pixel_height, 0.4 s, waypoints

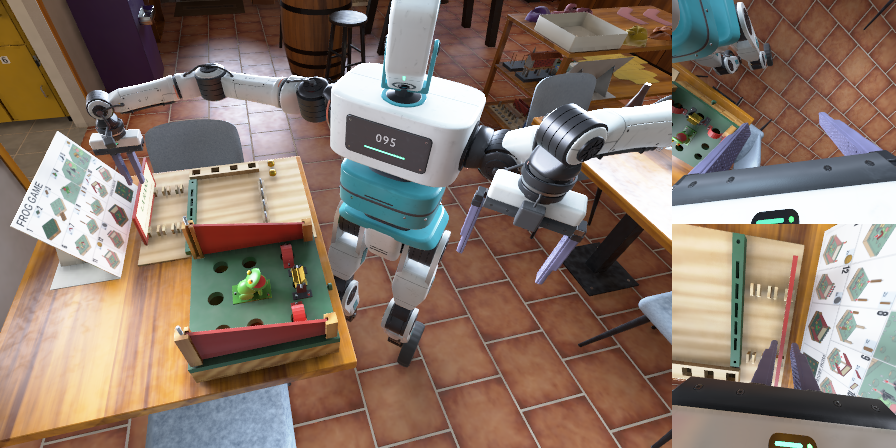R -619 779 914, 0 100 1, -97 0 -23, 25. L 307 520 410, 0 100 0, 88 0 -48, 128. Base. Camera 939, 2 73 69, 100 -2 0

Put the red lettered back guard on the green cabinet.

R145201061500500500500 B500500500
